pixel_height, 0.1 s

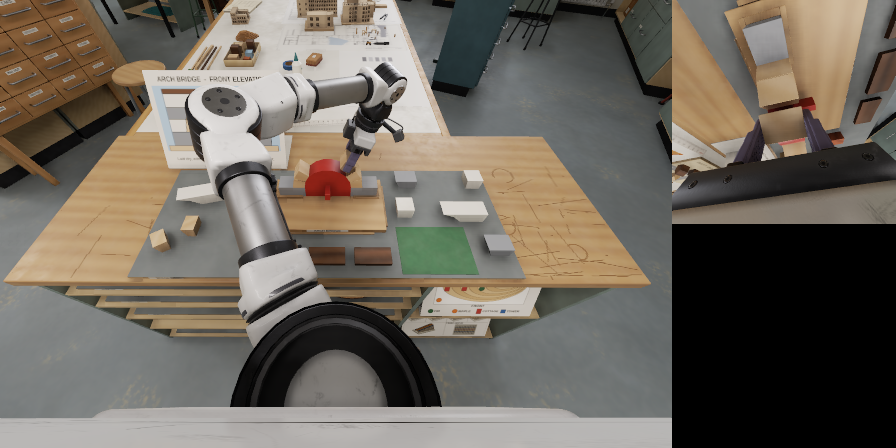R 32 484 556, -34 94 0, 0 0 -100, 49. Base. Head 0 55. Camera 633, 0 82 57, 100 0 0

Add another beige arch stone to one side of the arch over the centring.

R346161147501500500491 B500500500
